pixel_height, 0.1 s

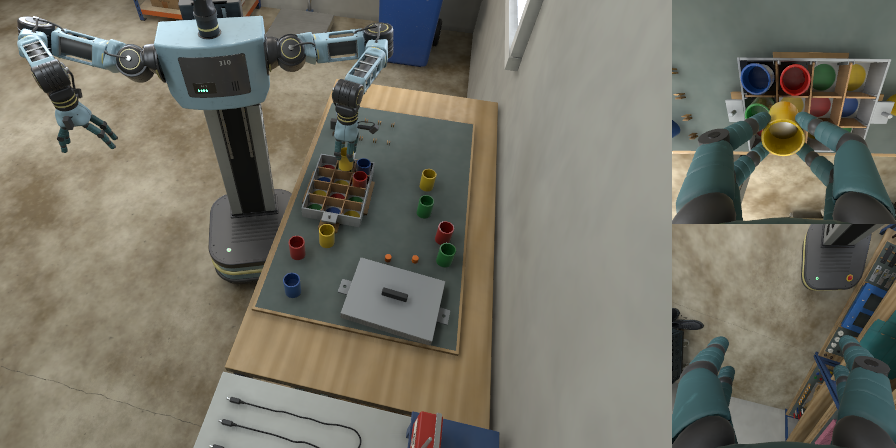R -706 903 979, 0 100 0, 99 0 13, 112, tips 19 -66 131, 19 66 131, -19 66 131, -19 -66 131. L 39 983 1024, 0 100 1, -22 1 -97, 24, tips 19 19 130, 19 -21 131, -19 -22 131, -19 20 131. Base. Camera 1135, 1 80 61, 100 -1 0

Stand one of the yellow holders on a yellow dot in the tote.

R088141232500500500500 L341157148499500500485t499491497i500517494m500516495r500484494 B500500500
